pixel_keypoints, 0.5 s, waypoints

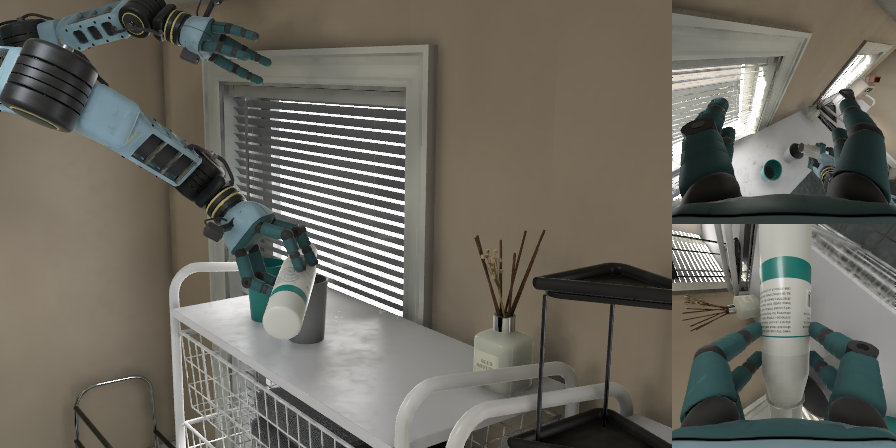R -66 76 1176, 69 70 -20, -59 70 40, 43, tips 19 -28 130, 19 31 131, -19 32 131, -19 -30 131. L -144 -291 1382, 91 39 -12, -8 -13 -99, 112, tips 19 66 131, 19 -66 131, -19 -66 131, -19 66 131. Camera 1287, 0 -98 -20

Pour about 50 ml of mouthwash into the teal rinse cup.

R403491500465558502447590497t500516496i500474493m500473493r500525493 L357215500
